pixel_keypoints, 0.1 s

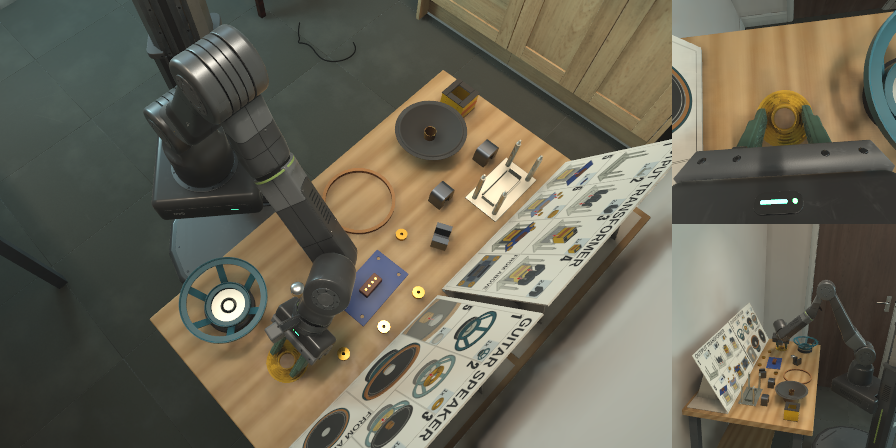R -94 256 963, -38 70 60, -68 -65 33, 46. Camera 996, -4 -42 -91

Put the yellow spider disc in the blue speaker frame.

R471644500458715503442685497
